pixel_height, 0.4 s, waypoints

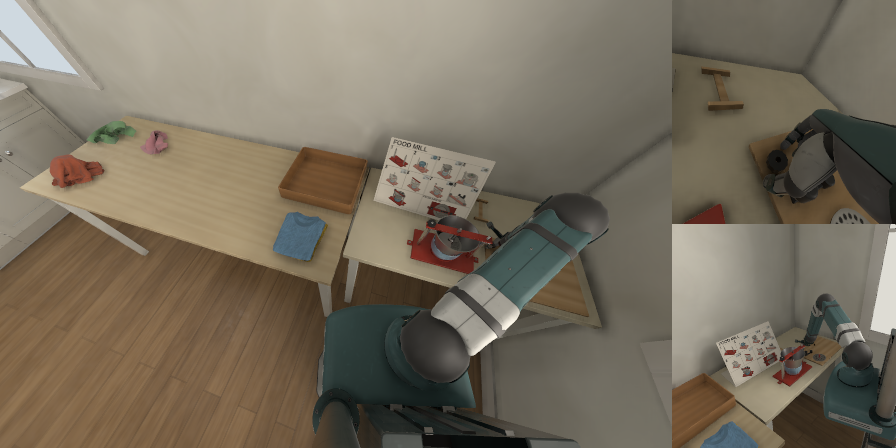R 671 839 455, -8 97 25, 95 0 31, 28, tips 14 17 124, 15 77 125, 6 43 74. Base. Head 2 56. Camera 864, 0 83 55, 100 0 0

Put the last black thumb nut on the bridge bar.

R492244021500500500482t501512500i500489500m500500500 B500500500 E500500
